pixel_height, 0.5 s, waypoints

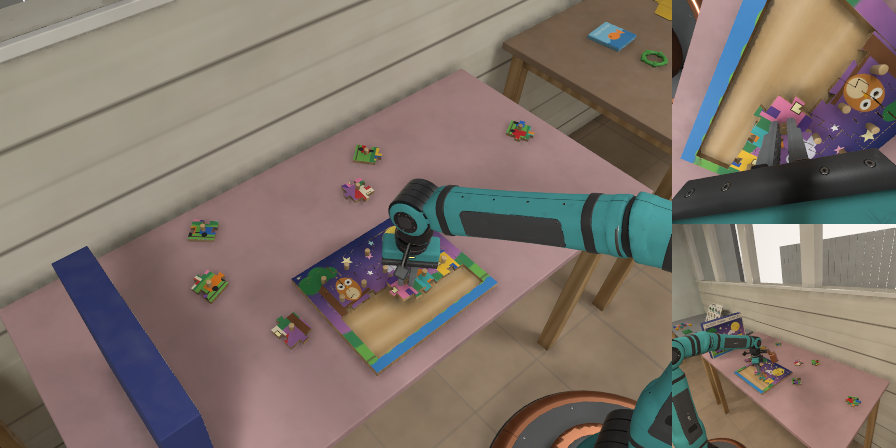R 151 1050 758, 0 100 0, -100 0 9, 11. Camera 1099, 0 76 66, 100 0 0

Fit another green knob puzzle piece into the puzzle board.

R405281041500501500490
